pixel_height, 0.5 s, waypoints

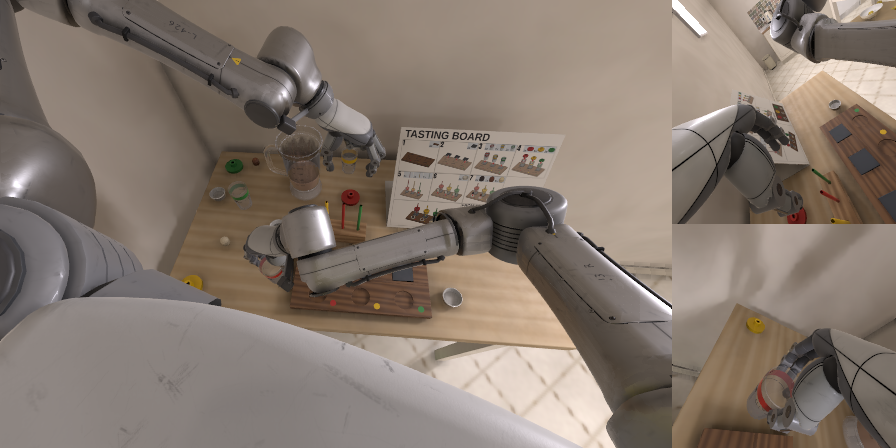R -152 582 246, -1 100 0, -92 -1 38, 48, tips 13 17 134, 26 82 136, 7 81 135, -11 45 61. L 30 422 400, 0 100 0, -100 0 3, 67, tips 12 -9 134, 26 -93 135, 7 -93 135, -11 -43 72. Base. Head 21 58. Camera 726, 0 85 52, 100 0 0

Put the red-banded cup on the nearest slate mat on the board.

R314247140499503499485t501512498i499494499m500495499r500501499 L349167304500500500501t500501499i500499500m500500500r500500499 B500500500 E499499
